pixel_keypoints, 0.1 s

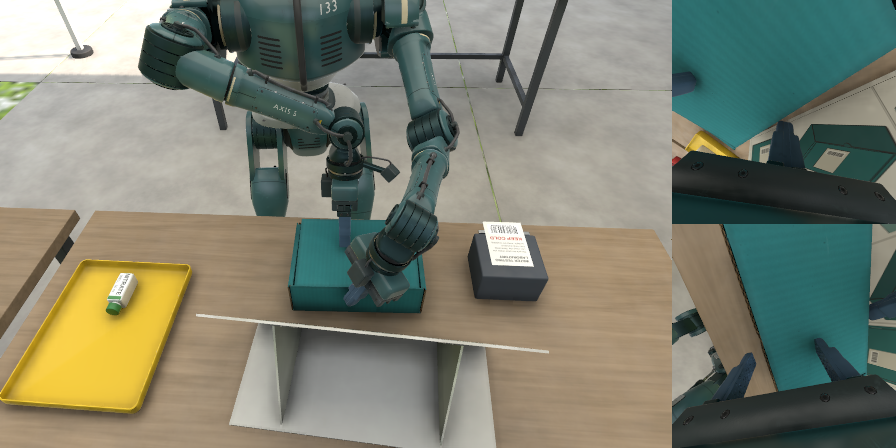R 19 6 874, 1 83 56, -5 56 -83, 82. L 29 132 779, -39 62 68, 46 77 -44, 0. Base. Camera 731, -3 -69 -72

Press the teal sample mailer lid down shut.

R508429508509488505508529512 L546553500519618498513601501 B500500500
